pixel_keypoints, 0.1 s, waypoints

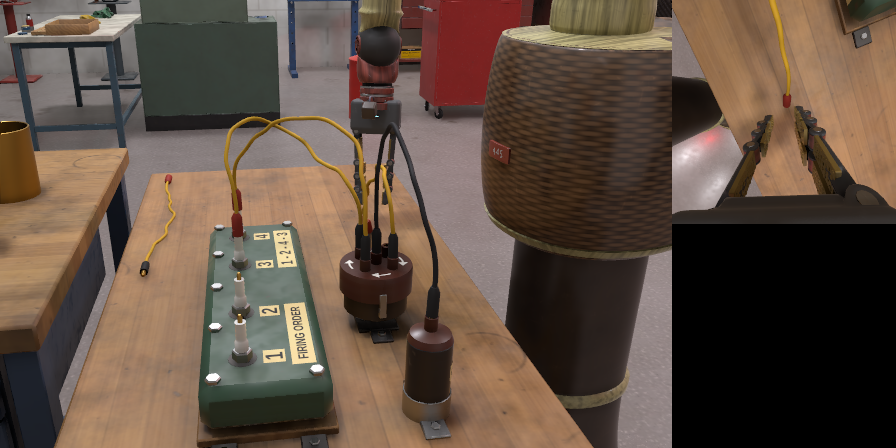R 72 -60 1264, -2 97 24, -98 -6 16, 34. Base. Camera 512, 0 -92 -39

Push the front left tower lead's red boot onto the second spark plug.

R538362498549455498522453498 B501500500
